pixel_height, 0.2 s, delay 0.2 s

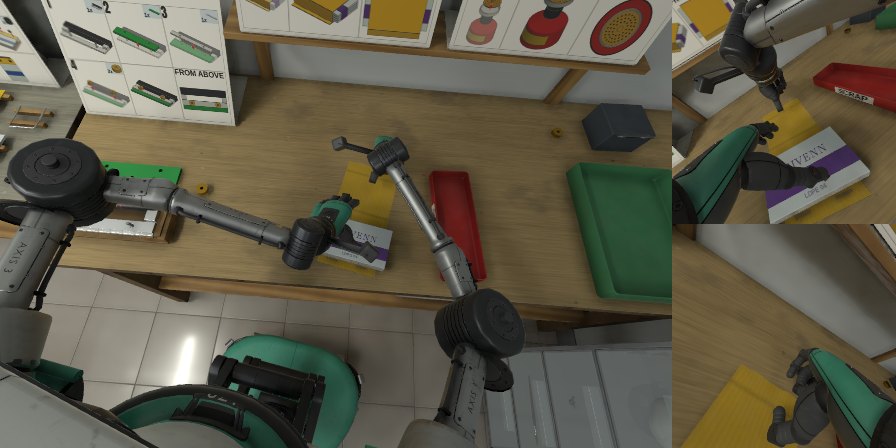R 131 683 455, -1 100 0, 29 0 96, 27, tips 16 18 107, 17 77 108, 6 43 75, -9 40 66, -22 39 59. L 44 645 253, 19 98 -3, -27 3 -96, 94, tips 61 -17 120, 23 -126 113, 4 -125 120, -14 -119 117, -30 -111 97. Base. Camera 714, 3 92 39, 100 -4 0

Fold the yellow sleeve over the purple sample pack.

R375167031500500500501t500500500i500500500m500500500r500500500l501499501 L344233069500500500438t501418457i504483484m500473483r496478485l490492491 B500500500
